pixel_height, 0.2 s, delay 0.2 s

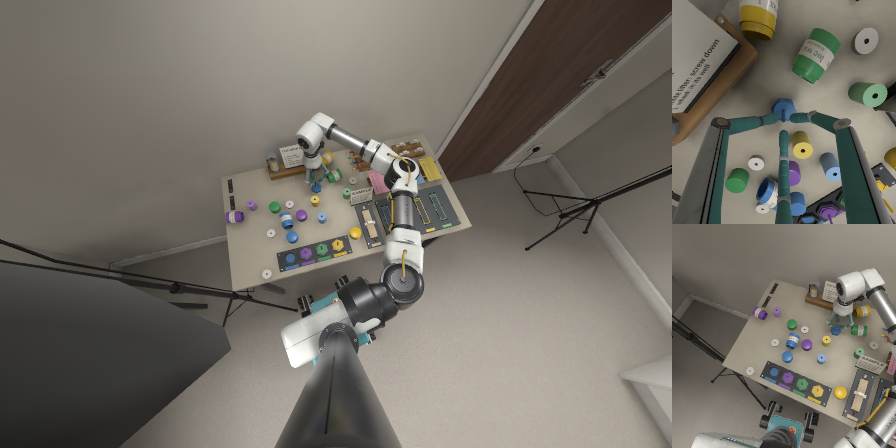R -102 932 582, -1 100 0, 52 0 -85, 22, tips 0 -17 199, 15 8 200, -15 9 199. Camera 1015, 0 93 36, 100 0 0

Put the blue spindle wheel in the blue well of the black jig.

R315184038500500500501t500500500i500501500m501500500
